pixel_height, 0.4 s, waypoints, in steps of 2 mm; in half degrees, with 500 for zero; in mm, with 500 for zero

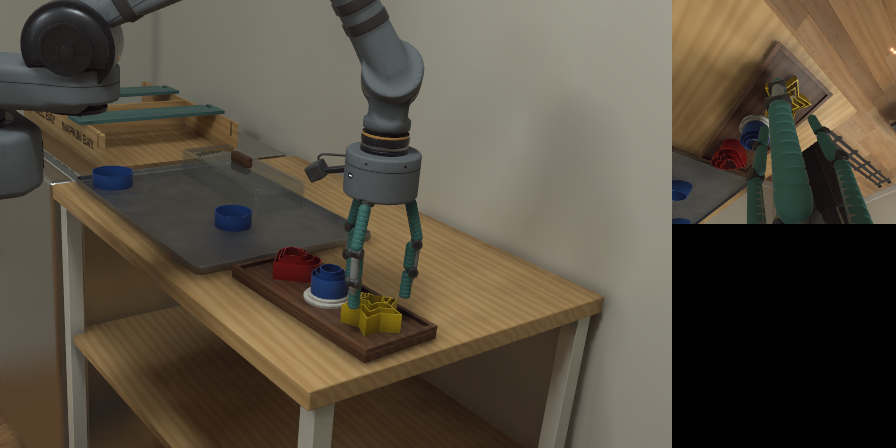R 85 478 1070, 0 100 0, 53 0 -85, 83. Camera 1397, 3 34 94, 100 -8 0

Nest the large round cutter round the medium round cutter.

R340250472499498501500
